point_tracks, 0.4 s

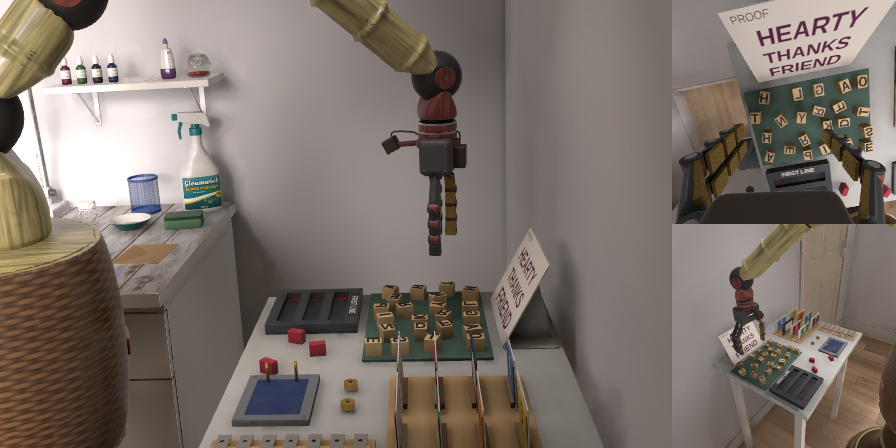R 178 27 1441, 5 96 26, -23 27 -93, 111. Base. Camera 550, -6 -96 -27
0: (437.3, 169.9, 1.409)
1: (443.0, 228.1, 1.502)
2: (433.9, 249.9, 1.380)
base: (0.000, 0.000, 0.000)

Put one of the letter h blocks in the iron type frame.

0: (466.3, 195.2, 1.448)
1: (472.1, 255.1, 1.512)
2: (463.2, 268.0, 1.447)
